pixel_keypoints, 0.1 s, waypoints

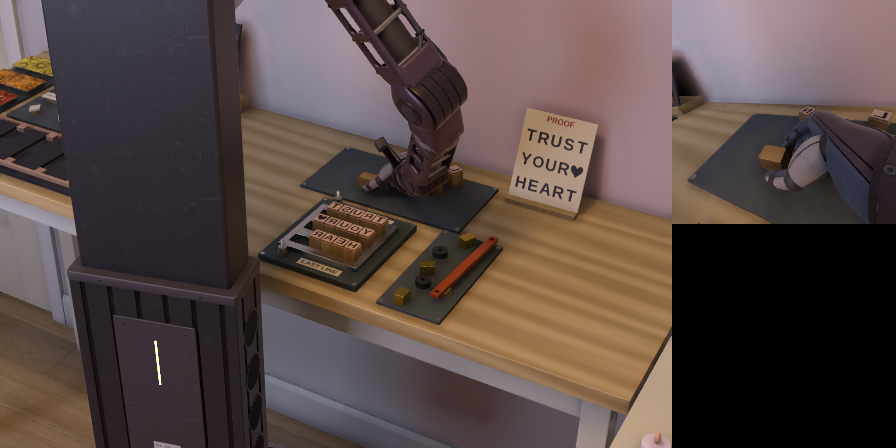R 68 -78 2030, -67 35 66, 49 -47 74, 21, tips 13 16 105, 13 63 105, 5 37 61, -8 34 54, -18 33 47. Base. Camera 1858, -1 -85 -53

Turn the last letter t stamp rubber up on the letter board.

R584395500530443499543426501t500499500i500499500m500500501r500500500l500500502 B501500500
